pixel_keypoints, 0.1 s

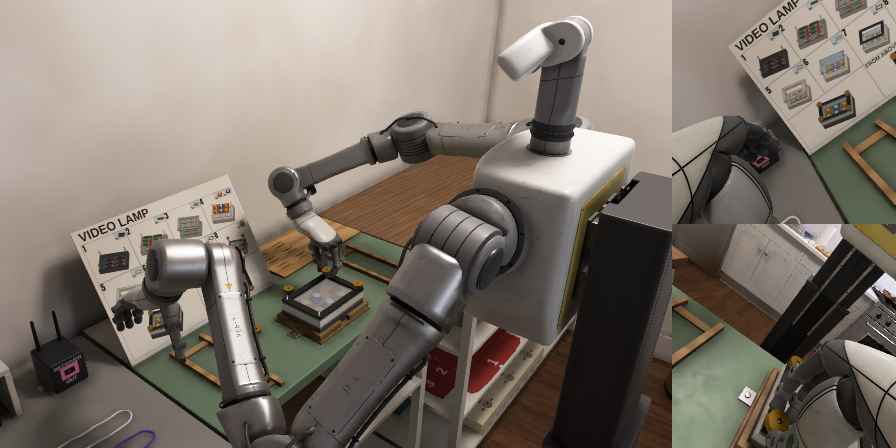R -25 110 1460, 1 89 45, 77 28 -57, 15, tips 16 35 134, 26 67 135, 6 65 135, -11 46 60. L -318 206 1071, 0 89 45, 78 29 -56, 104, tips 7 24 126, 25 -126 126, 7 -126 127, -11 -127 123. Base. Camera 830, 1 -89 -45

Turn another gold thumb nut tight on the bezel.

R489499502488562500490568502t499514495i498491497m500495497r500500500 L314585500t500499500m500501500r500500500 B500500500
